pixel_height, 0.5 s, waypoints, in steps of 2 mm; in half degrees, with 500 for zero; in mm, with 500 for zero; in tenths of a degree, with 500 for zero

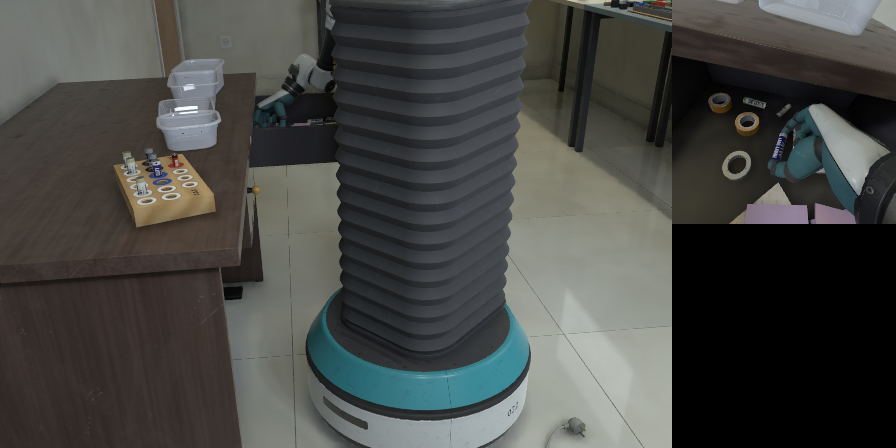R -213 545 1786, -5 90 -42, -99 0 12, 29, tips 17 16 124, 16 77 125, 6 44 70, -9 40 62, -21 39 56. Base. Camera 1141, -1 42 91, 100 3 0

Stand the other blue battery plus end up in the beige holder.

R269131303501499499485t499512498i501490499m500500494r499500495l500501497 B500500500
